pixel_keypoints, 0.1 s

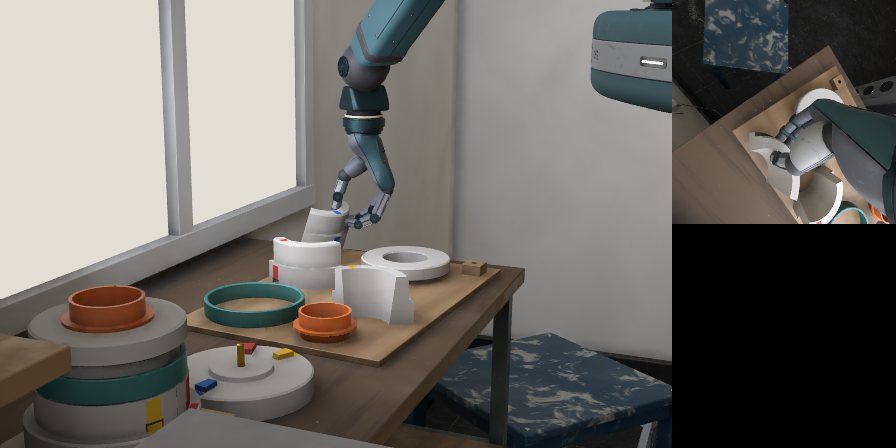R 14 -18 1500, -59 75 31, 78 62 -4, 14, tips 14 33 123, 21 61 124, 4 62 124. Base. Camera 404, 0 -97 -22

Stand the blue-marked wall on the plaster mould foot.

R552395500502475500513486500t504516495i500486495m500494498
